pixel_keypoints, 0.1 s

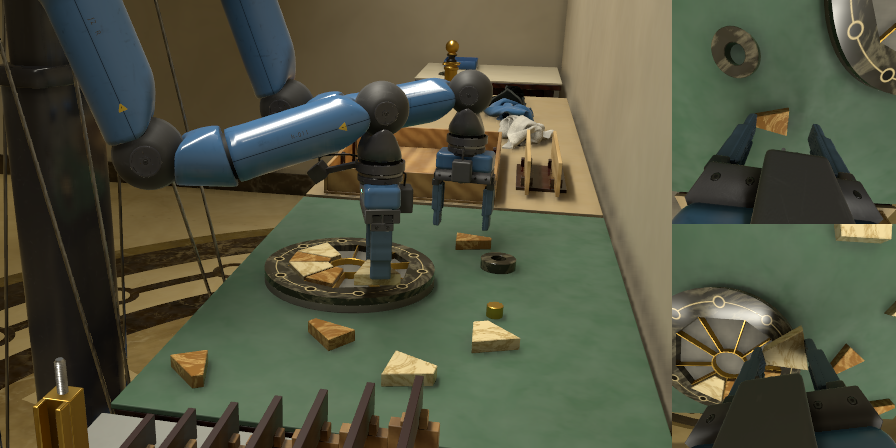R 61 55 1179, -1 95 30, 5 30 -95, 58. L 221 -8 1431, -2 95 31, -95 -11 28, 75. Base. Camera 487, 1 -95 -31

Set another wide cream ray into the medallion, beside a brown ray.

R529432524524537519529560530 L638394506607490504662496508 B500500500
